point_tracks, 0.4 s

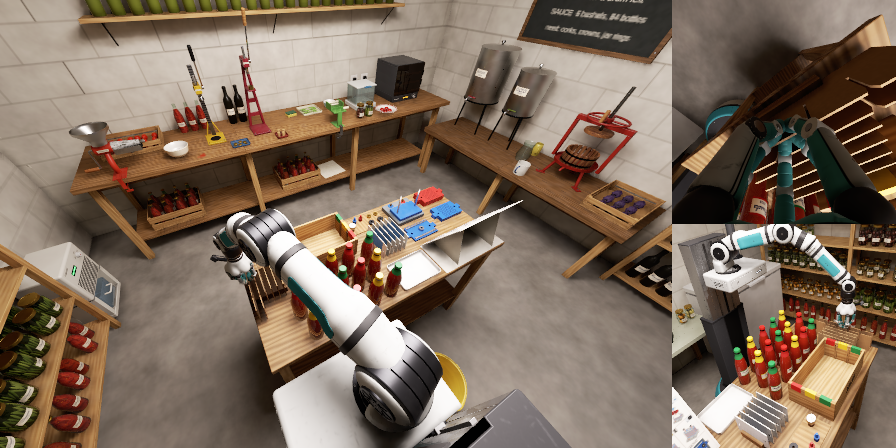R -382 228 1033, 0 70 71, 89 -33 32, 9, tips 0 -9 146, 10 -3 148, 8 12 146, -7 12 147, -10 -3 147. Base. Camera 1010, 0 -70 -72
0: (236.5, 260.3, 0.947)
1: (241.0, 278.4, 1.028)
2: (248.0, 275.7, 1.038)
3: (0.000, -0.009, 0.146)
4: (0.010, -0.003, 0.148)
5: (0.008, 0.012, 0.146)
6: (-0.007, 0.012, 0.147)
7: (-0.010, -0.003, 0.147)
base: (0.000, 0.000, 0.000)

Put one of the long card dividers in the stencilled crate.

0: (235.6, 257.8, 0.937)
1: (241.3, 275.9, 1.019)
2: (246.2, 274.0, 1.026)
3: (0.000, -0.006, 0.145)
4: (0.005, 0.000, 0.145)
5: (0.006, 0.008, 0.144)
6: (-0.004, 0.006, 0.144)
7: (-0.005, 0.000, 0.144)
